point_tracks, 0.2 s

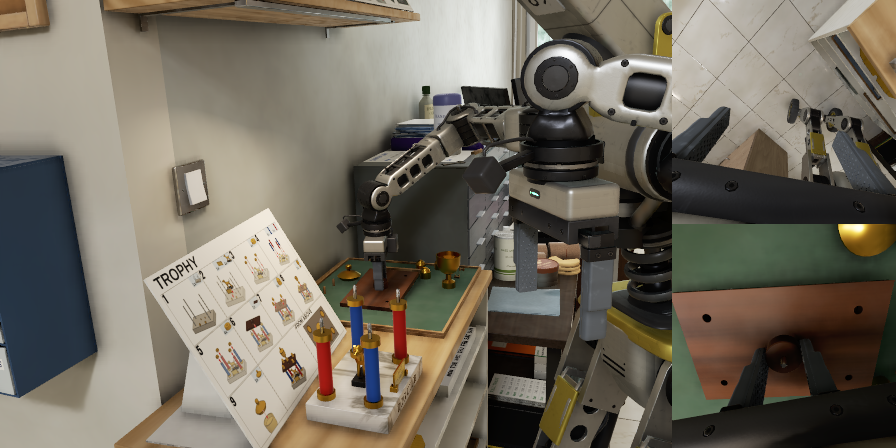R 105 134 1423, 9 95 31, 22 -33 92, 35. L 210 73 579, 6 97 25, -18 -24 96, 110. Base. Camera 535, -6 -97 -25
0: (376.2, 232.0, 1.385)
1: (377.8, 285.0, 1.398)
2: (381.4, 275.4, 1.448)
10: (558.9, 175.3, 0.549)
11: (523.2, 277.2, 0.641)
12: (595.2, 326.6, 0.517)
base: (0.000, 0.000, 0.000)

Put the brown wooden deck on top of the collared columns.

0: (376.1, 229.5, 1.384)
1: (377.9, 281.8, 1.400)
2: (381.0, 273.8, 1.443)
10: (559.1, 175.2, 0.549)
11: (523.3, 277.1, 0.641)
12: (595.4, 326.4, 0.517)
